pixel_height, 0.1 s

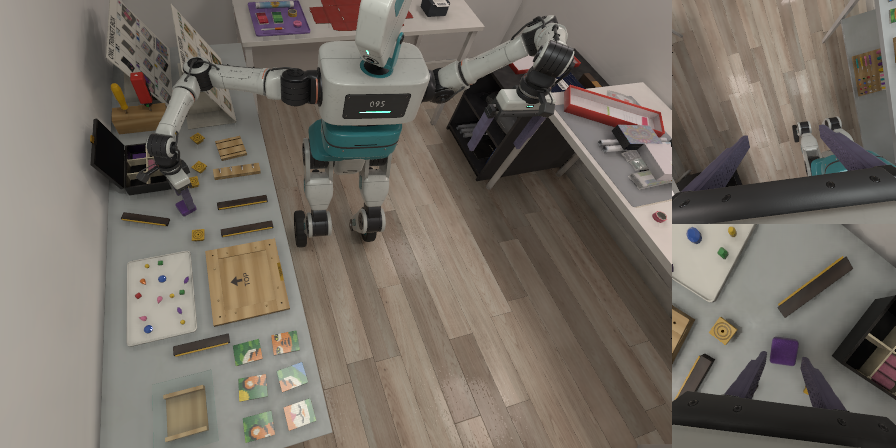R -404 1067 714, 1 100 0, -65 0 76, 63. L 510 696 704, 0 100 0, -99 0 -14, 128. Base. Camera 1121, 9 85 52, 99 -10 0

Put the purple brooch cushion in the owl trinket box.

R184202035500500500503 L495143425 B500500500
